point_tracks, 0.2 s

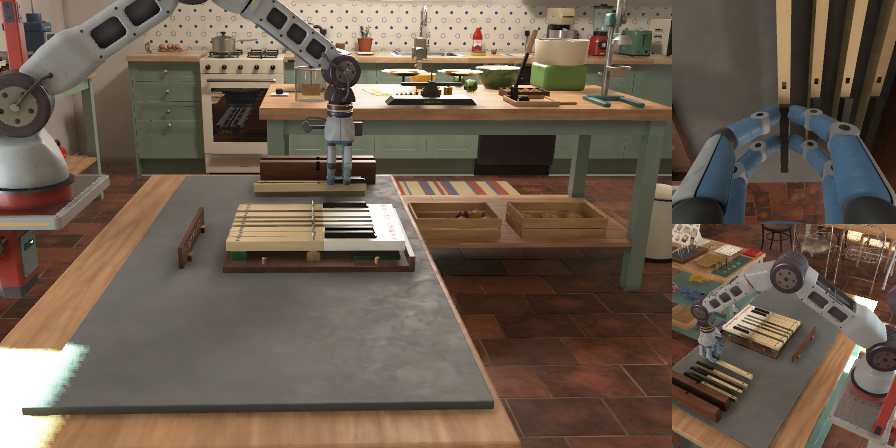R 7 -109 1626, -2 95 31, -4 -31 95, 5, tips 18 -10 146, 18 11 146, -18 10 146, -18 -10 146. Base. Camera 1286, 1 -95 -31
0: (338.7, 127.1, 1.589)
1: (338.0, 178.6, 1.614)
2: (337.5, 176.1, 1.638)
3: (0.018, -0.010, 0.146)
4: (0.018, 0.011, 0.146)
5: (-0.018, 0.010, 0.146)
6: (-0.018, -0.010, 0.146)
base: (0.000, 0.000, 0.000)

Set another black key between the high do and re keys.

0: (339.0, 115.4, 1.577)
1: (338.2, 167.2, 1.604)
2: (337.8, 165.3, 1.623)
3: (0.018, 0.006, 0.138)
4: (0.018, -0.011, 0.135)
5: (-0.018, -0.012, 0.135)
6: (-0.018, 0.011, 0.135)
